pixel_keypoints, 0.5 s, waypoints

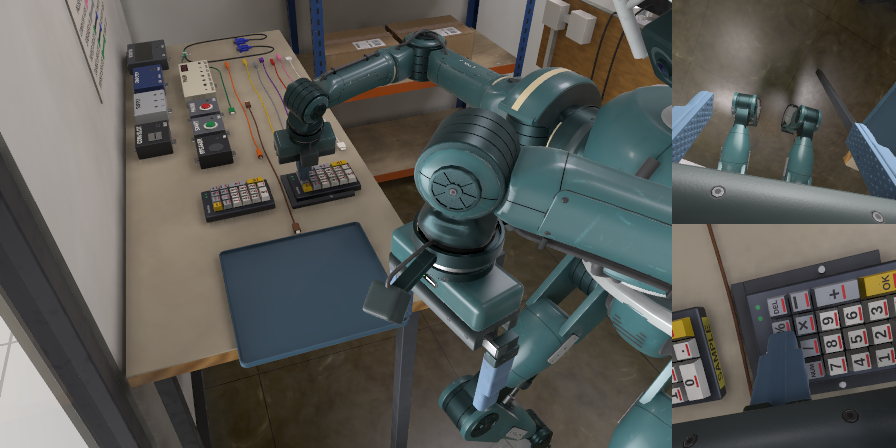R -67 -105 1100, -7 52 85, 95 -21 21, 0. L 99 118 505, 4 77 64, -53 -53 67, 110. Base. Camera 1465, -4 -77 -64

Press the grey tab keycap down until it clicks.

R468373508461431506474427507 L614547502561620502651760502 B500500500
